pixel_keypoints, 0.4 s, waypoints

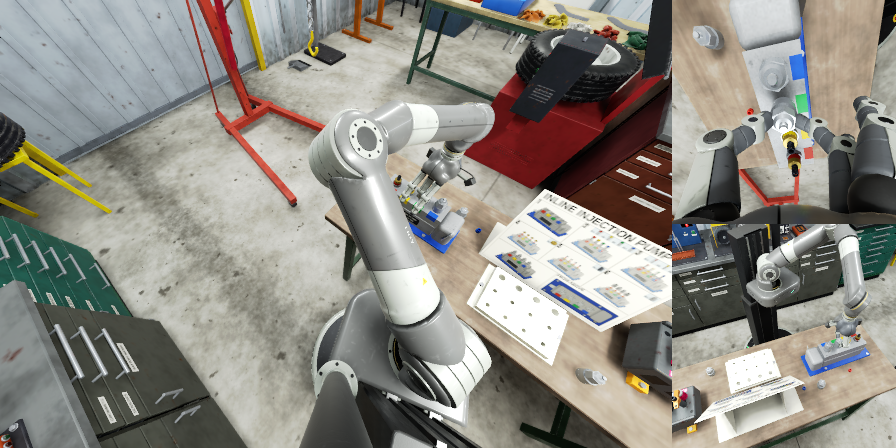R 330 -115 796, 0 49 87, -82 50 -28, 24, tips 0 -25 175, 30 99 175, 0 22 177, -30 97 176. Base. Camera 820, 0 -49 -87

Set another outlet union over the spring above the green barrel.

R605414500594446498588453502t500499500i500500500m500501500r500500500 B500500501
